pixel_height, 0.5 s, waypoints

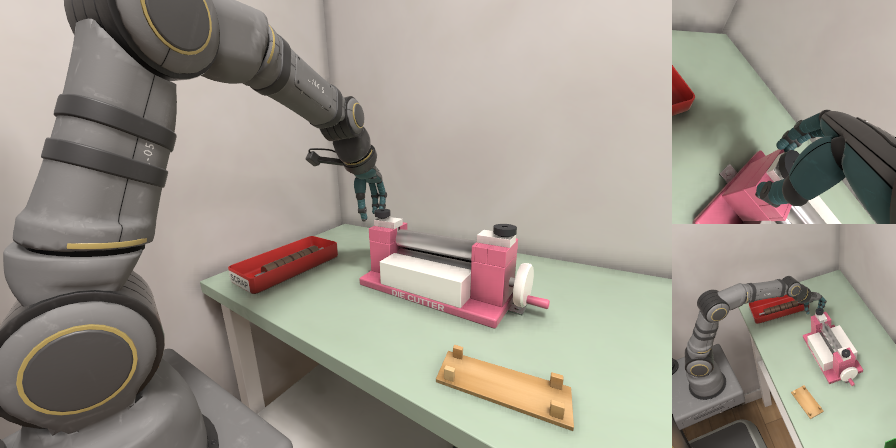R 60 167 644, 0 100 0, 58 0 82, 44, tips 13 12 104, 18 66 105, 6 70 106. Base. Camera 313, -2 28 96, 100 8 0

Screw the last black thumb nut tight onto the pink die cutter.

R377212145500501500498t500500500i500500500m497497499
